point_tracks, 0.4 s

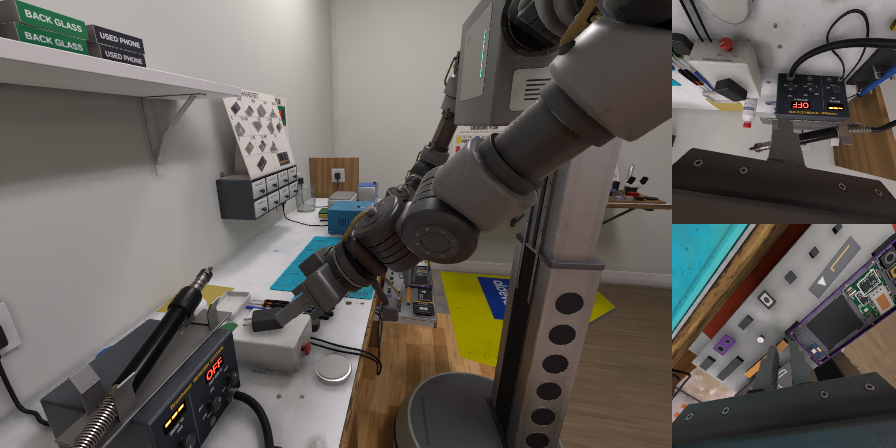R 235 178 986, 2 95 30, 70 -23 68, 16. L -75 137 463, -71 60 37, -34 17 -92, 0. Base. Camera 528, -3 -95 -30
0: (410.1, 243.5, 0.950)
1: (405.2, 280.4, 0.974)
2: (411.2, 276.4, 0.998)
10: (342.2, 271.0, 0.418)
11: (281.6, 317.2, 0.453)
12: (288.2, 311.3, 0.472)
base: (0.000, 0.000, 0.000)

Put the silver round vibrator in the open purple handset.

0: (400.4, 246.1, 0.939)
1: (398.6, 284.0, 0.959)
2: (399.3, 278.6, 0.992)
10: (342.0, 271.4, 0.418)
11: (281.4, 317.6, 0.453)
12: (288.0, 311.6, 0.472)
